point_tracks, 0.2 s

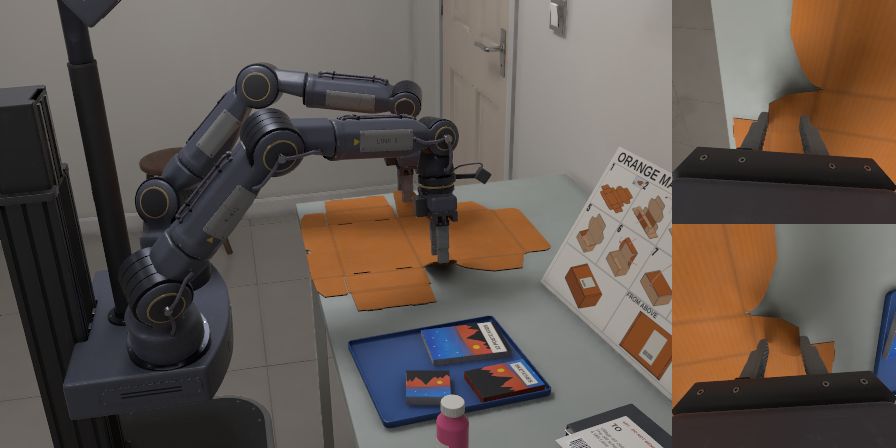R 197 54 1499, 7 96 26, 11 25 -96, 41. L 155 -75 1787, 4 83 55, 14 54 -83, 41. Base. Camera 733, -6 -91 -42
0: (436.3, 190.1, 1.468)
1: (435.1, 246.9, 1.529)
2: (442.8, 256.2, 1.470)
10: (404.2, 142.8, 1.720)
11: (406.5, 196.9, 1.762)
12: (400.7, 183.2, 1.812)
base: (0.000, 0.000, 0.000)

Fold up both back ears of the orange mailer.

0: (440.9, 202.6, 1.444)
1: (436.7, 253.7, 1.521)
2: (444.5, 268.1, 1.467)
10: (401.3, 143.6, 1.754)
11: (405.3, 198.4, 1.777)
12: (399.7, 188.6, 1.831)
